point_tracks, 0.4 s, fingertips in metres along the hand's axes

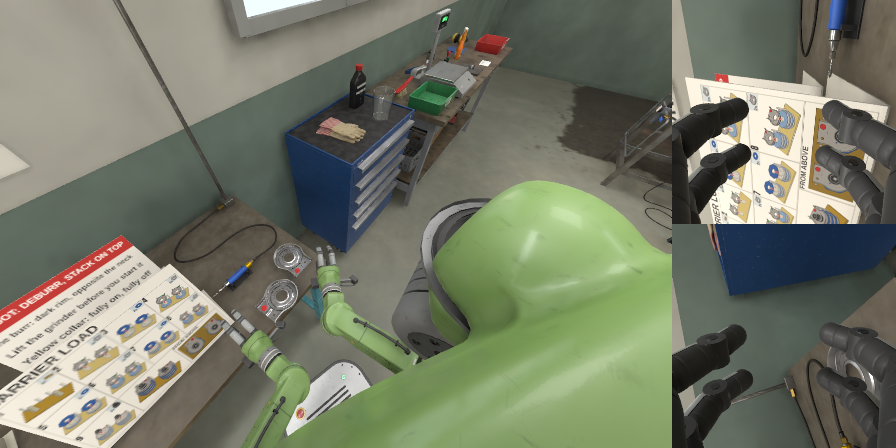R -44 114 805, -19 -53 82, -4 84 54, 49, tips 18 -33 147, 18 32 146, -18 32 147, -18 -32 147. L -304 295 693, -79 -40 47, 10 67 74, 49, tips 19 33 147, 18 -32 147, -18 -32 147, -18 32 147. Base. Camera 859, 0 -61 -80
0: (328.1, 281.0, 0.706)
1: (322.4, 247.8, 0.786)
2: (322.2, 262.9, 0.823)
3 thumb: (0.018, -0.033, 0.147)
4 index: (0.018, 0.032, 0.146)
5 middle: (-0.018, 0.032, 0.147)
6 ring: (-0.018, -0.032, 0.147)
10: (259.0, 347.5, 0.636)
11: (238.6, 325.2, 0.718)
12: (228.7, 317.1, 0.667)
13 thumb: (0.019, 0.033, 0.147)
14 index: (0.018, -0.032, 0.147)
15 middle: (-0.018, -0.032, 0.147)
16 ring: (-0.018, 0.032, 0.147)
base: (0.000, 0.000, 0.000)

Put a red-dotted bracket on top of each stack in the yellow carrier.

0: (315.6, 269.0, 0.719)
1: (315.2, 237.9, 0.819)
2: (310.3, 269.4, 0.848)
3 thumb: (0.018, -0.061, 0.147)
4 index: (0.018, 0.061, 0.147)
5 middle: (-0.018, 0.061, 0.147)
6 ring: (-0.018, -0.061, 0.147)
10: (261.8, 340.8, 0.637)
11: (248.9, 326.3, 0.747)
12: (228.6, 308.1, 0.666)
13 thumb: (0.019, 0.062, 0.147)
14 index: (0.018, -0.061, 0.147)
15 middle: (-0.018, -0.061, 0.147)
16 ring: (-0.018, 0.061, 0.147)
